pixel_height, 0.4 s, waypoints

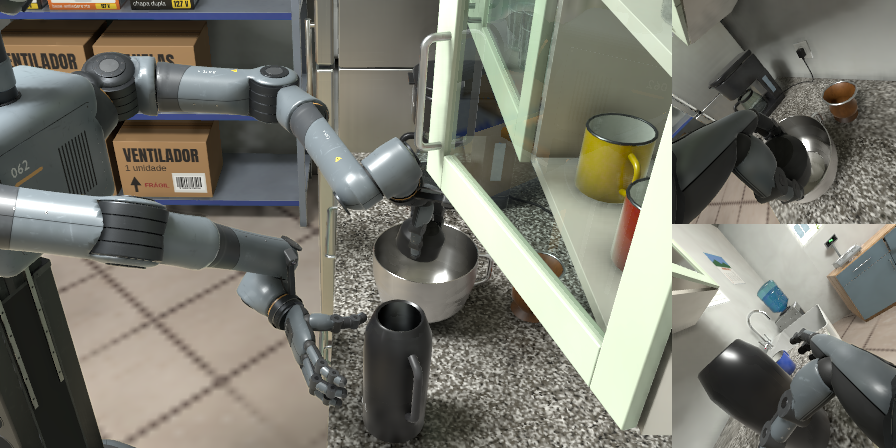R 31 820 820, 96 17 -22, -22 -1 -98, 96, tips 17 -33 109, 32 129 106, 6 127 111, -20 127 107. L 151 732 1013, 4 100 -1, -43 0 -90, 71, tips 16 -7 124, 28 -92 126, 6 -95 125, -17 -91 121. Camera 963, 0 57 82, 100 1 0

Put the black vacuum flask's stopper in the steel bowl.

R327345147500500500500t500500500i500497503m500500500r500500500 L426227210509500519485t505459492i499519501m499520498r500500500
